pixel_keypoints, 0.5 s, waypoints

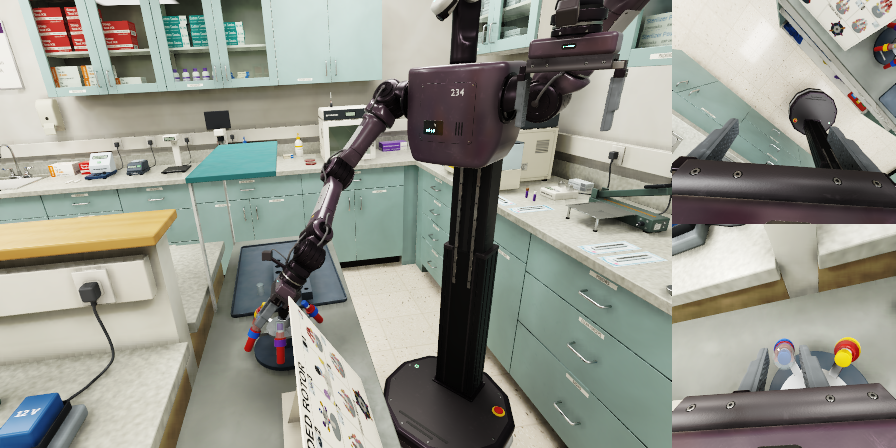R -194 245 943, -61 79 4, -14 -15 98, 36. L 357 -163 580, 5 93 36, -72 -22 66, 110. Base. Camera 684, -5 -93 -36

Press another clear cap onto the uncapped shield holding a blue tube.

R459562514431622518433609518 L736220500679343500771348500 B500500500
